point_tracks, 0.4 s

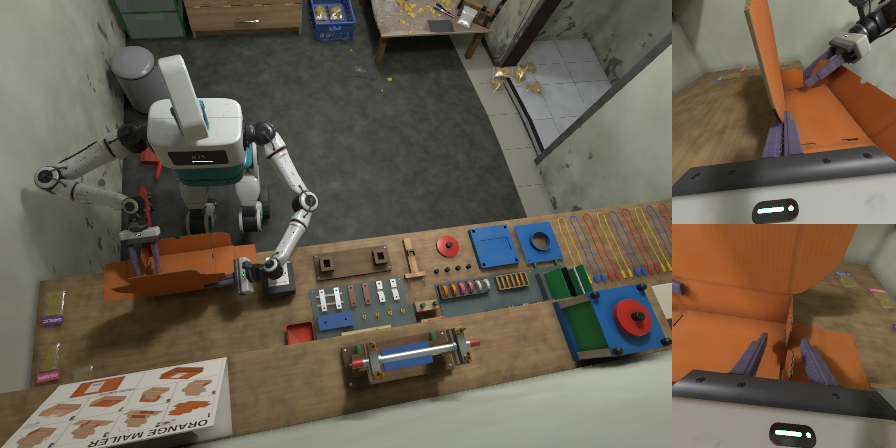R -705 181 1502, 8 97 24, -98 13 -16, 61. L -474 224 1486, -96 24 16, -17 -93 33, 3. Base. Camera 2326, 10 -38 -92
0: (140.8, 240.5, 1.474)
1: (158.5, 269.6, 1.509)
2: (135.7, 272.7, 1.496)
10: (237.1, 276.4, 1.466)
11: (207.2, 280.3, 1.489)
12: (207.6, 286.3, 1.482)
base: (0.000, 0.000, 0.000)

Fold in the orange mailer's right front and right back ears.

0: (140.5, 241.9, 1.479)
1: (156.9, 271.0, 1.513)
2: (137.0, 273.8, 1.502)
10: (237.8, 276.6, 1.469)
11: (208.1, 281.0, 1.493)
12: (208.5, 286.3, 1.486)
